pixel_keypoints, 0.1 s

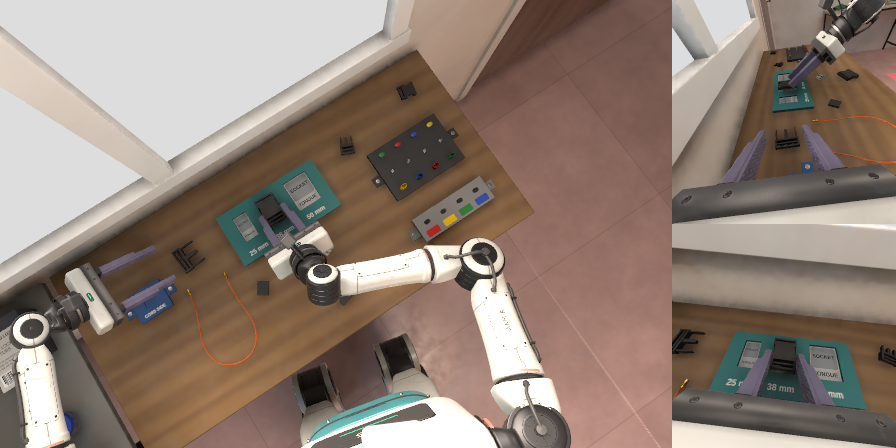R -137 -18 1098, -44 -50 74, 84 -53 14, 45. L -373 89 1036, 66 -40 64, 59 80 -12, 66. Base. Camera 1902, 0 -15 -99

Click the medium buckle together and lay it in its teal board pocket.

R459530502428497502449478501 L270602500335586500313537500 B500500500
